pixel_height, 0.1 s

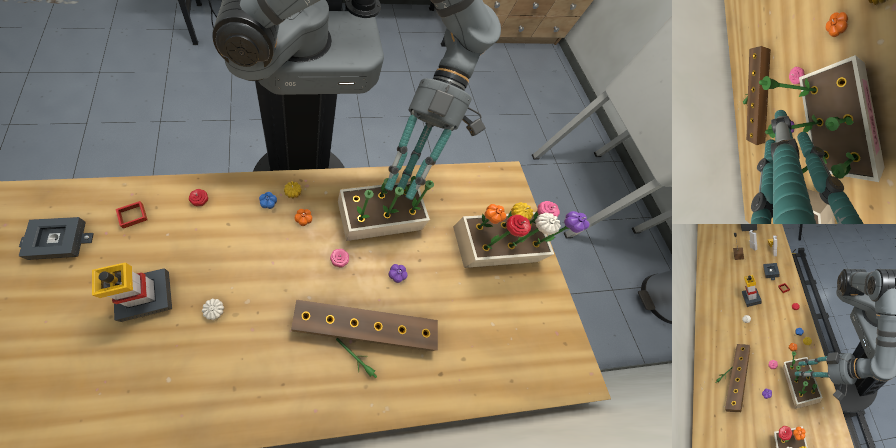R 182 564 341, -31 65 -70, -65 39 65, 36. Base. Camera 730, 8 91 41, 100 -9 0

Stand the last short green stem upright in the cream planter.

R401186166
